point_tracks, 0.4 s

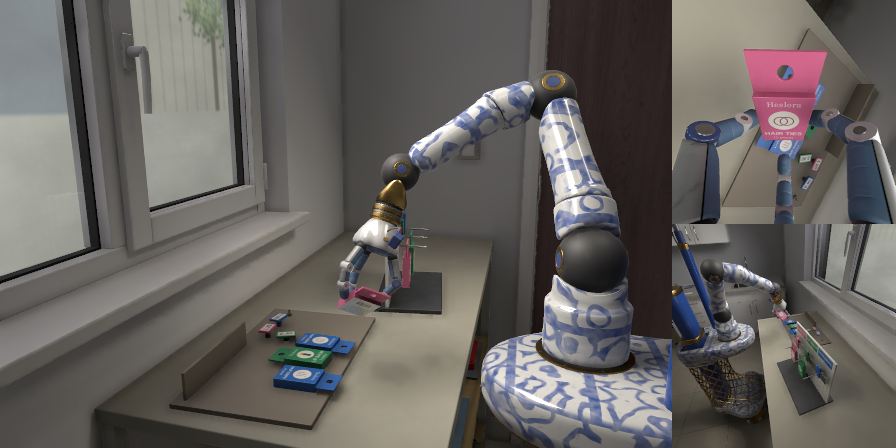R 43 137 1038, -33 94 -9, -92 -30 24, 64, tips 0 -38 147, 32 19 147, -39 23 146. Base. Camera 1351, -2 -98 -21
0: (377.8, 235.3, 1.049)
1: (378.6, 302.2, 1.028)
2: (337.2, 287.6, 1.048)
3: (0.000, -0.038, 0.147)
4: (0.032, 0.019, 0.147)
5: (-0.039, 0.023, 0.146)
base: (0.000, 0.000, 0.000)

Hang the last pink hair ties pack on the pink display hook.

0: (406.4, 230.7, 1.099)
1: (398.6, 291.8, 1.066)
2: (368.8, 279.8, 1.103)
3: (0.000, -0.031, 0.146)
4: (0.024, 0.009, 0.144)
